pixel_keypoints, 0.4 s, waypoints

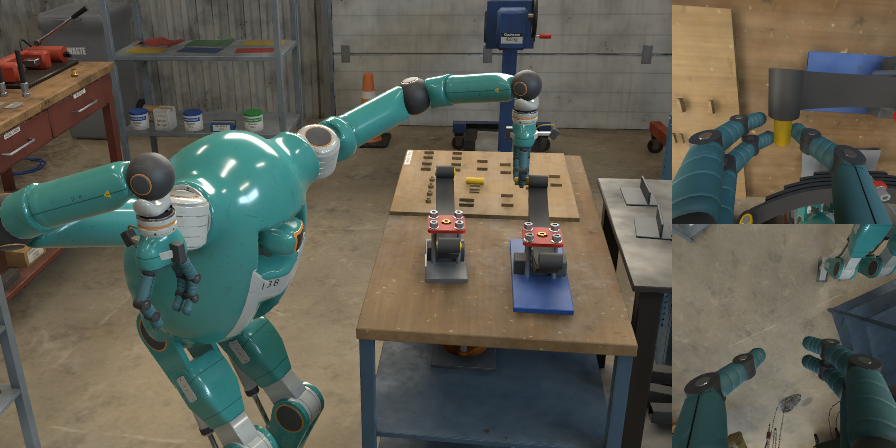R -269 142 1294, 3 91 41, 54 -37 76, 40, tips 0 -29 145, 12 28 146, -12 28 146. L 457 -111 1975, 5 91 41, -17 41 -89, 20, tips 0 15 145, 12 -27 147, -12 -17 147. Base. Camera 886, -4 -91 -41

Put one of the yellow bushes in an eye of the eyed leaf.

R325530500320643499347616502t500500500i500500500m500500500 L689362500687434503687428496t500491496i500500500m500509497 B500500500
